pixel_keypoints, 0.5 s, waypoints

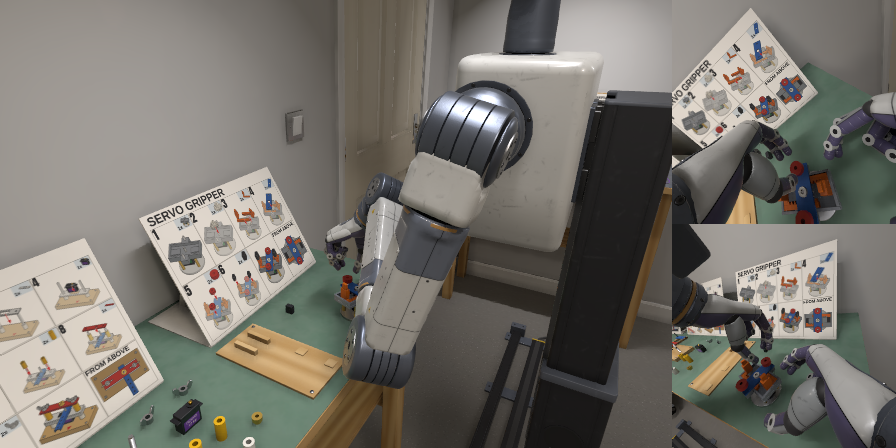R 118 93 1044, -34 86 -39, -90 -17 40, 67, tips 15 5 124, 23 88 125, 6 87 125, -10 40 66, -21 39 59. L 27 95 1007, 2 92 39, 84 20 -51, 27, tips 15 -26 124, 24 -67 125, 6 -68 125, -10 -40 66, -22 -39 60. Base. Camera 596, -1 -92 -39

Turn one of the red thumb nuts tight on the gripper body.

R576526515560579497534561514t500501500i500500500m500500500r500500499l500500500 L511489500521565498501556502t500501500m500500500r500500500l500500500 B500500500
